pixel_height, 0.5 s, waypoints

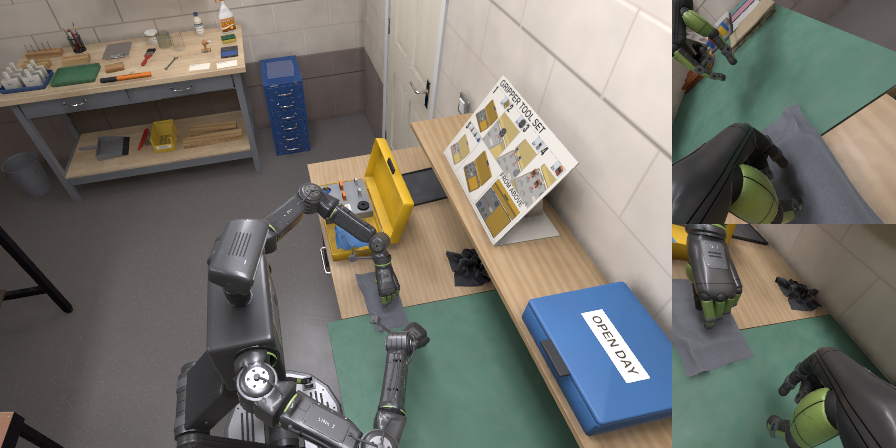R 152 1296 683, -11 99 10, 69 0 72, 14, tips 15 26 124, 15 67 125, 7 44 74, -10 40 66, -21 39 60. L 94 1373 902, 0 100 3, -21 -3 98, 21, tips 15 -21 124, 15 -72 125, 7 -43 74, -10 -40 66, -21 -40 59. Base. Camera 1397, -4 73 68, 100 6 0

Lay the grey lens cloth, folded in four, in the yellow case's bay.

R405342101500501500499t500500500i500500500m500500500r500500499l500500500 L381295025499500500515t500511500i500490500m500500500r500500500l500501501 B500500500
